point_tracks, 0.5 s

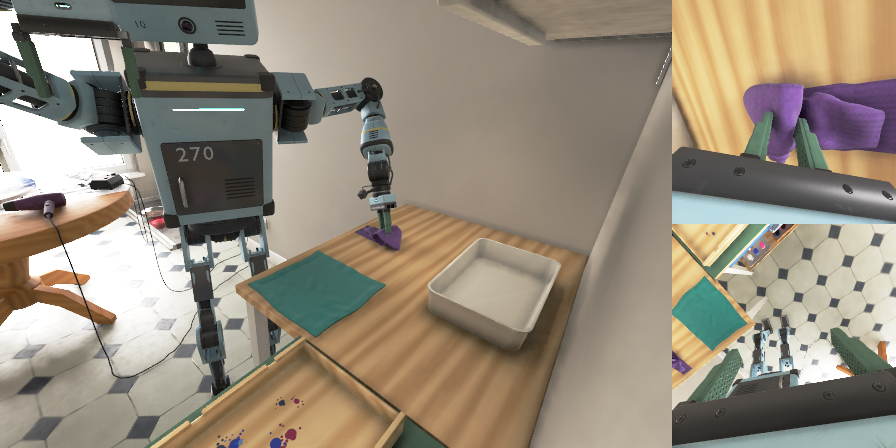R -389 -213 491, -2 91 41, -92 14 -37, 110. L 177 20 1094, 13 99 3, -32 2 95, 28. Base. Camera 510, 2 -91 -41
0: (64.7, -2.7, 0.441)
1: (137.4, 89.4, 0.514)
2: (38.2, 88.1, 0.467)
10: (380.7, 195.1, 1.091)
11: (381.6, 228.7, 1.117)
12: (388.1, 228.7, 1.071)
base: (0.000, 0.000, 0.000)

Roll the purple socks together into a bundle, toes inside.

0: (64.4, -2.6, 0.441)
1: (137.2, 89.5, 0.514)
2: (37.9, 88.2, 0.466)
10: (385.3, 175.9, 1.046)
11: (382.3, 209.3, 1.097)
12: (389.2, 211.7, 1.053)
